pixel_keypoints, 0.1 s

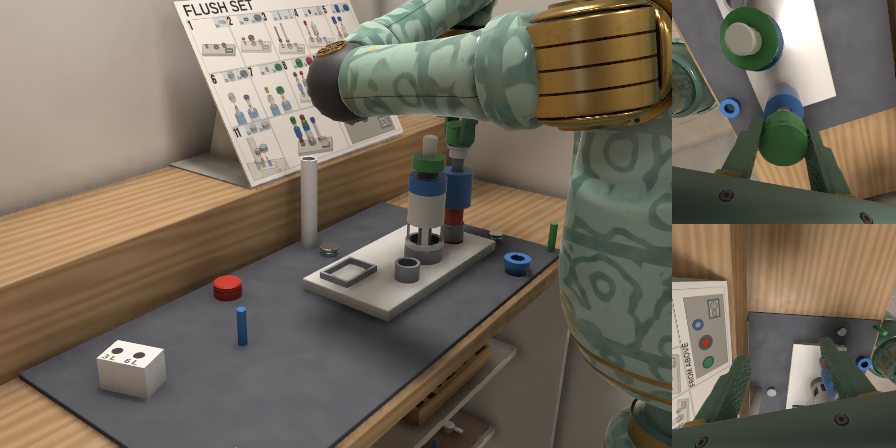R 182 -300 1228, 0 93 37, 93 14 -33, 68. L 186 -141 1077, -2 93 37, -32 -36 88, 40. Base. Camera 483, 1 -93 -38

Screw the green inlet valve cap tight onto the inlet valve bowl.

R608136500 L628239501610352505633369496 B500500500
